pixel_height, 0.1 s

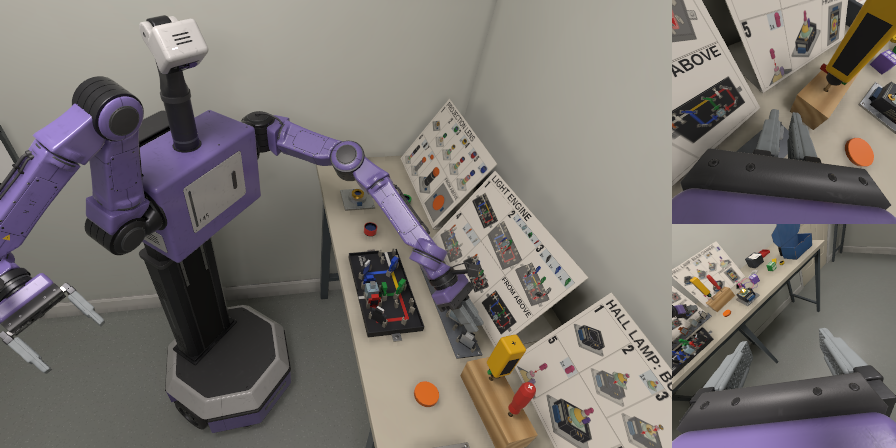R -428 675 394, 75 50 -44, -56 11 -82, 94. L 387 897 600, 59 60 -55, -68 -1 -73, 17. Base. Camera 1000, 3 69 73, 100 -5 0

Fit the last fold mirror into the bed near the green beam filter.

R071340326500500500500 L473327089500496499500 B500500500
